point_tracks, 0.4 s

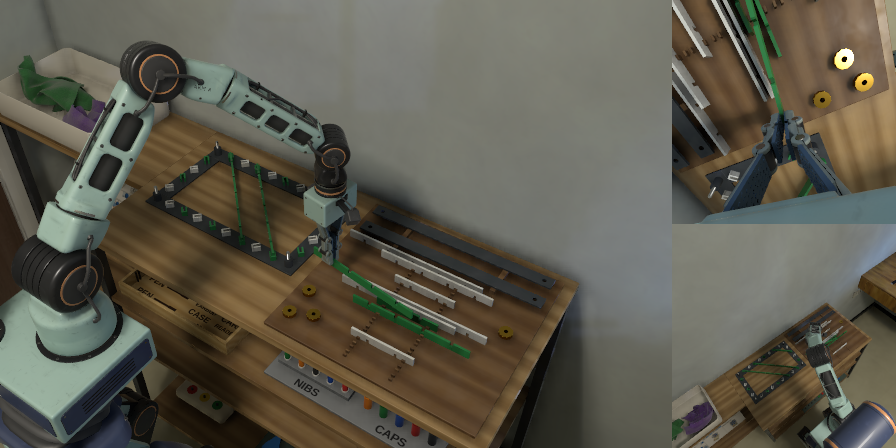R -12 63 1510, -1 73 68, -68 49 -54, 4. Base. Camera 1147, 0 -74 -67
0: (329.4, 210.5, 1.428)
1: (333.2, 249.7, 1.516)
2: (325.4, 255.6, 1.503)
base: (0.000, 0.000, 0.000)

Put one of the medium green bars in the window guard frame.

0: (312.7, 181.2, 1.497)
1: (317.5, 221.1, 1.583)
2: (310.1, 224.7, 1.575)
